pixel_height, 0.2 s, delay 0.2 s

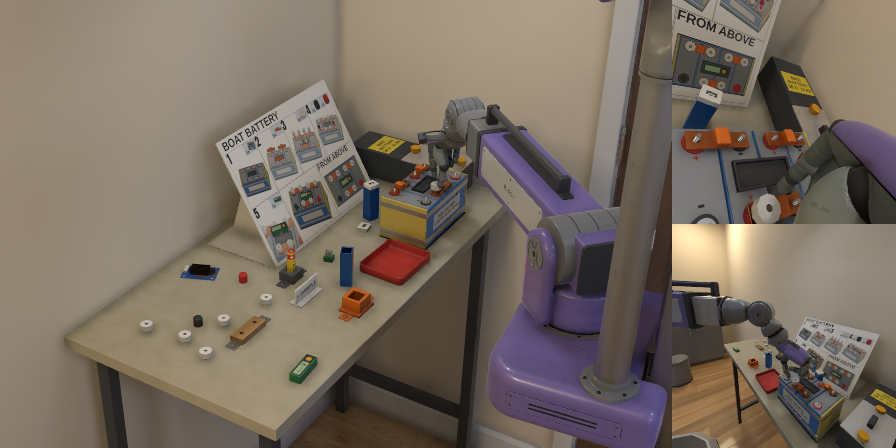R 232 1096 2086, 0 100 0, -21 0 98, 13, tips 15 25 122, 15 70 123, 6 36 86, -9 31 78, -18 32 70. Base. Camera 1245, 0 50 86, 100 0 0

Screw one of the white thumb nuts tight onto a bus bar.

R436179140500500500501t500500500i500501500m500500501r500500499l500501501 B500500500
